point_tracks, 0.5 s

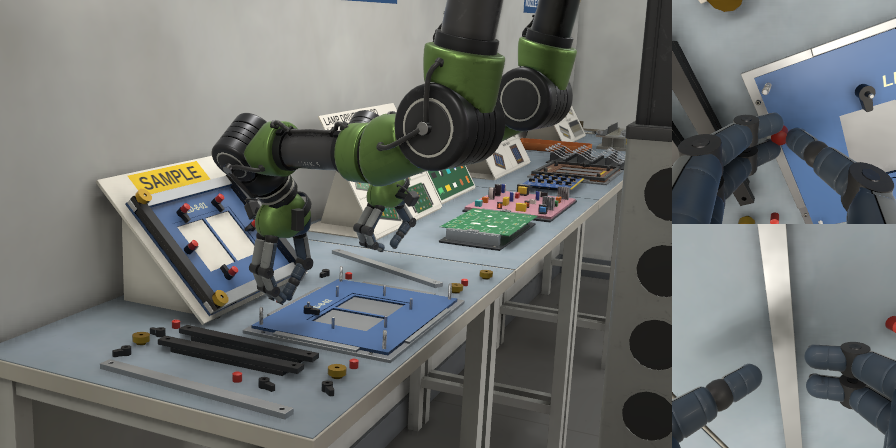R 96 49 1767, -4 98 21, -77 10 -63, 29, tips 0 -24 130, 12 22 130, -12 22 130. L -82 101 1381, -3 98 21, 78 -11 62, 2, tips 0 10 146, 12 -9 147, -12 -9 147. Base. Camera 468, 3 -98 -22
0: (387.3, 187.7, 1.741)
1: (393.1, 246.8, 1.782)
2: (374.7, 249.9, 1.752)
3: (0.000, -0.024, 0.130)
4: (0.012, 0.022, 0.130)
5: (-0.012, 0.022, 0.130)
10: (283.0, 212.5, 1.356)
11: (287.1, 288.5, 1.388)
12: (275.2, 290.7, 1.374)
13: (0.000, 0.010, 0.146)
14: (0.012, -0.009, 0.147)
15: (-0.012, -0.009, 0.147)
base: (0.000, 0.000, 0.000)

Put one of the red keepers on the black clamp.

0: (387.4, 187.9, 1.742)
1: (393.3, 247.0, 1.783)
2: (374.6, 250.0, 1.752)
4: (0.012, 0.023, 0.130)
5: (-0.012, 0.023, 0.130)
10: (306.9, 211.5, 1.425)
11: (311.3, 284.2, 1.455)
12: (299.9, 285.5, 1.446)
13: (0.000, 0.006, 0.144)
14: (0.012, -0.006, 0.145)
15: (-0.012, -0.005, 0.145)
